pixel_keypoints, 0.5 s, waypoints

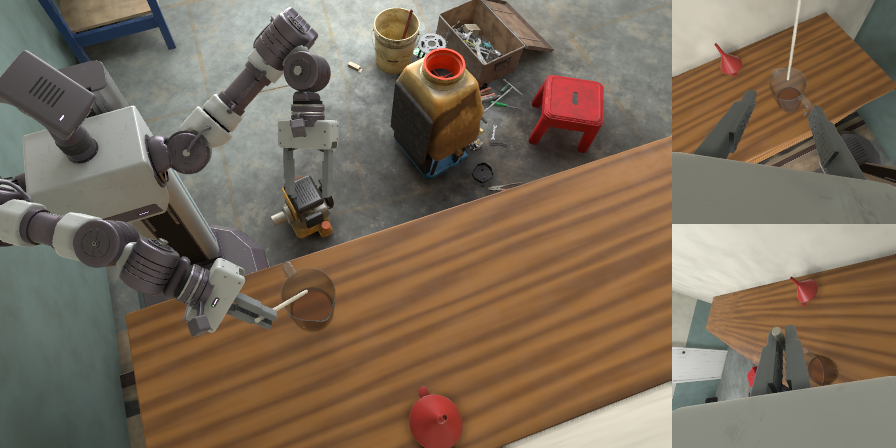R -103 168 860, 83 45 33, -52 83 20, 7. L -55 -62 986, -1 97 22, -91 -10 39, 70. Camera 1182, -3 -43 -90

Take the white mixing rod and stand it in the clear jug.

R396610608455641605450653603 L471359500
